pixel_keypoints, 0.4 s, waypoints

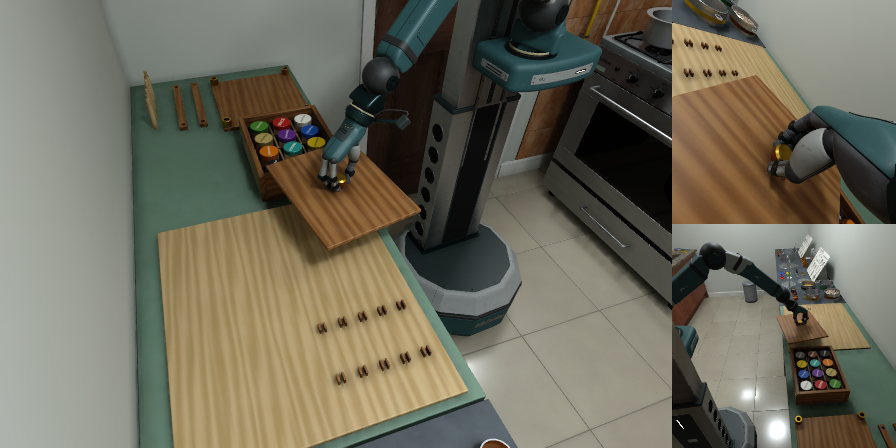R 10 -95 995, 0 71 70, -79 43 -44, 18, tips 15 29 125, 24 62 126, 7 63 125. Base. Camera 767, 1 -72 -70

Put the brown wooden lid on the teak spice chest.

R504365500508430496500437502t504528490i498484494m499489495 B393504456
